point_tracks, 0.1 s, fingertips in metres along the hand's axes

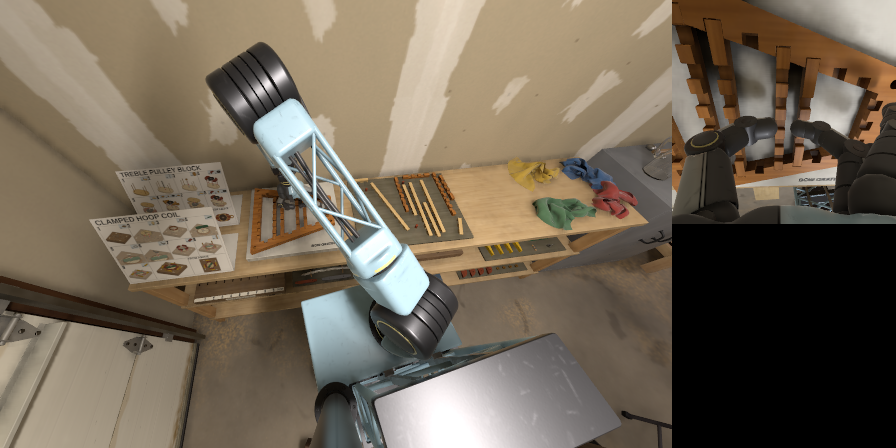R -184 -79 1065, 5 53 84, 99 -15 3, 15, tips 0 -20 158, 30 124 157, 0 18 160, -30 124 158. Base. Head -16 57. Camera 929, 0 -54 -84
0: (290.5, 189.7, 0.964)
1: (292.4, 206.9, 1.065)
2: (299.8, 205.8, 1.066)
3 thumb: (0.000, -0.020, 0.158)
4 index: (0.030, 0.124, 0.157)
5 middle: (0.000, 0.018, 0.160)
6 ring: (-0.030, 0.124, 0.158)
base: (0.000, 0.000, 0.000)
head: (-0.278, 1.001)

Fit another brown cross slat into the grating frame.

0: (298.5, 184.6, 0.948)
1: (299.7, 202.6, 1.049)
2: (307.3, 201.5, 1.050)
3 thumb: (0.000, -0.021, 0.158)
4 index: (0.030, 0.125, 0.157)
6 ring: (-0.030, 0.125, 0.157)
